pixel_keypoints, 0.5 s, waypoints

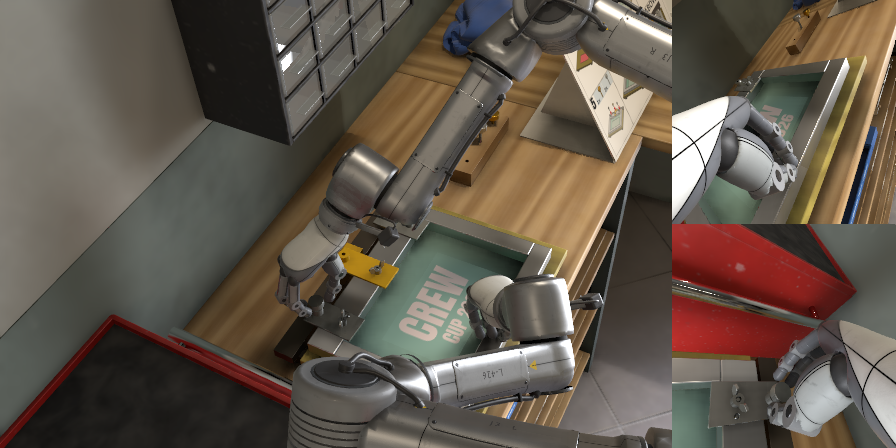R -30 120 1304, 11 67 73, -91 37 -20, 26, tips 15 30 133, 25 72 135, 7 73 135, -11 44 71. L 247 163 1253, 11 67 73, 36 66 -66, 0, tips 18 -46 132, 24 -56 134, 6 -56 134, -11 -61 131. Base. Camera 1926, -11 -68 -73

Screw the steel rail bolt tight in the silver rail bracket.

R469536500490598504466626496t500499500i500499500m500499500r499500499 L664593506664674505658659505t500498500i500500500m500498500r500499500 B500500500
